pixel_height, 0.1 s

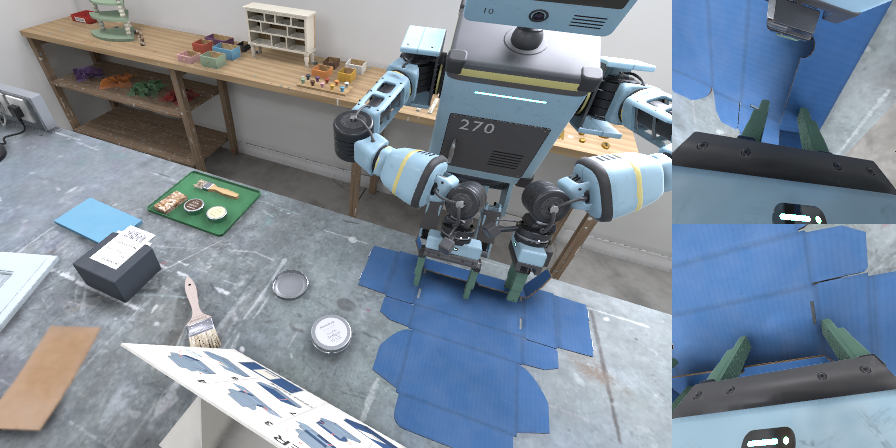R 254 681 523, -11 93 -34, -95 0 32, 100. L 399 661 501, -10 94 -32, 30 33 90, 41. Base. Camera 698, 2 69 73, 100 -2 0

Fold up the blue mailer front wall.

R439288005502499499501 L509294026499499500499 B500500500
